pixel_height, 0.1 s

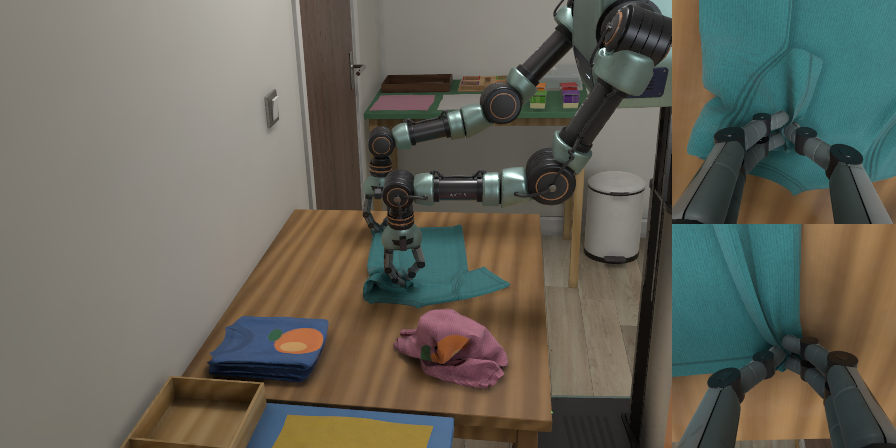R 62 836 1916, -6 100 -3, -99 -6 10, 0, tips 0 -7 146, 12 6 147, -12 6 147. L 102 833 1599, 2 99 14, 100 -2 2, 0, tips 0 8 145, 12 -3 147, -12 -5 147. Base. Camera 861, -3 39 92, 100 7 0

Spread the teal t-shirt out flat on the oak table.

R379225024500500500516t500483499i500515499m500515499 L403277027500500500516t500515499i500484499m500483499 B500500500
